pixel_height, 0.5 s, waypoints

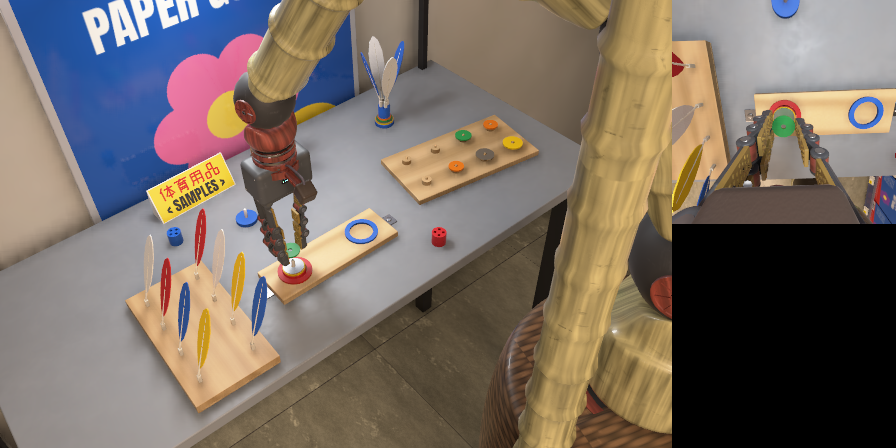R -131 794 777, 0 100 0, 80 0 60, 29. Base. Camera 873, -5 70 72, 100 7 0

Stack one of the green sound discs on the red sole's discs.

R290249063500501500496 B500500500
